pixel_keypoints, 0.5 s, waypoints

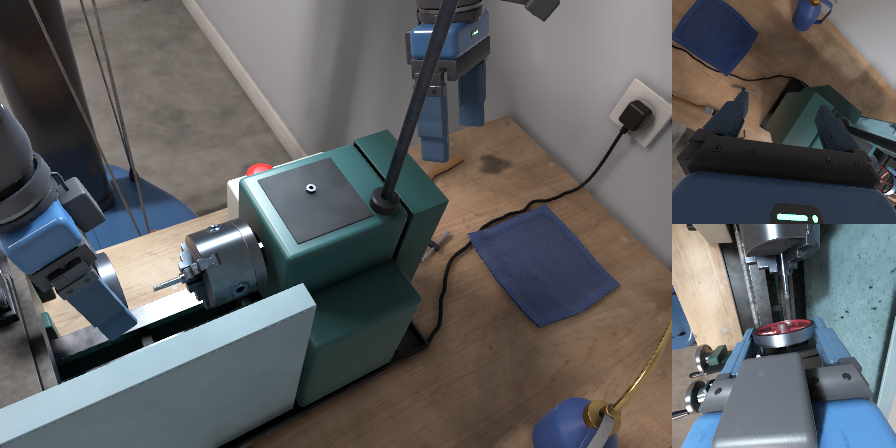R -224 67 523, 23 67 71, 57 50 -65, 79. L 133 -104 611, 14 85 50, -54 49 -68, 94. Camera 682, 14 -62 -78

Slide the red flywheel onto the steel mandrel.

R197490499267563502292657507 L613195500
